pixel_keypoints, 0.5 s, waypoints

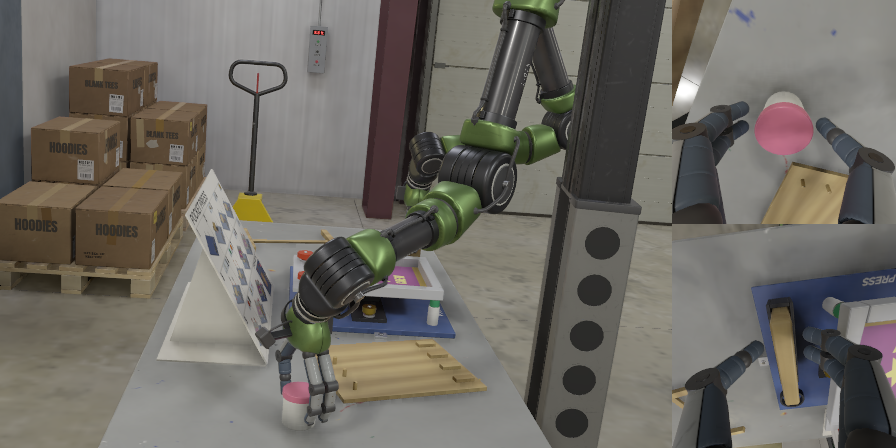R 173 45 1874, -14 97 20, 3 21 -98, 43, tips 0 -31 145, 12 29 147, -12 29 147. L -53 264 1183, -8 97 25, -54 -25 80, 74, tips 0 45 145, 12 -46 147, -12 -47 147. Base. Camera 587, 8 -97 -24

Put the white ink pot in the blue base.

R559422536555489538549497537t500499500i500501500m500502500 L470649500451745494477777506t500491500i500509500m500509500 B500500500
